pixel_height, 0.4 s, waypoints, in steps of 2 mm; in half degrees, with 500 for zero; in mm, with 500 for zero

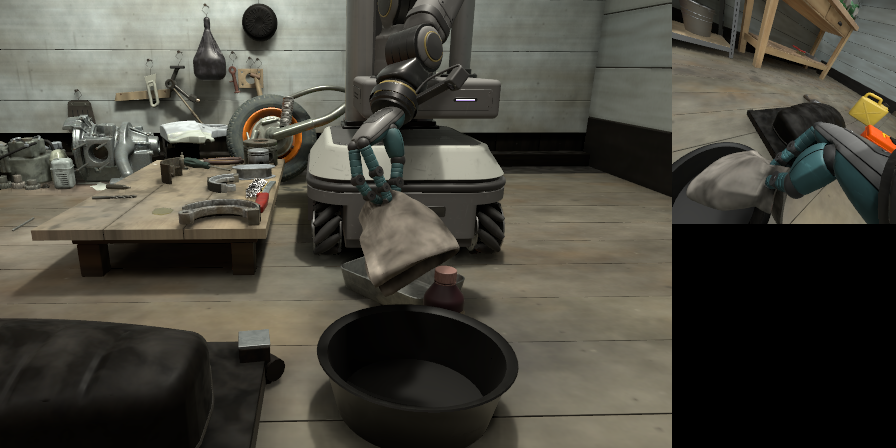R 61 154 617, 20 93 -30, -84 0 -54, 7, tips 12 23 105, 18 41 105, 3 44 106. Camera 406, 0 30 95, 100 0 0

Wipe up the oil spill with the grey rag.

R325169136508512502493t507545475i495471481m501486491
